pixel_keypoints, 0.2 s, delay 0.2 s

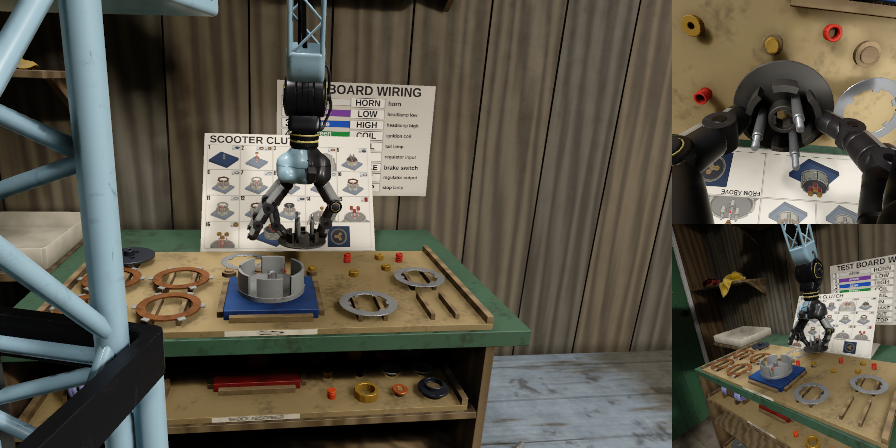R -73 10 1071, -4 96 29, -98 1 -18, 60, tips 0 -44 176, 30 105 171, 0 39 178, -30 105 171. Camera 405, 4 -96 -28

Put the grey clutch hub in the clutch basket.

R453418404467511387437504425t500512498i500494504m500483497r500494504
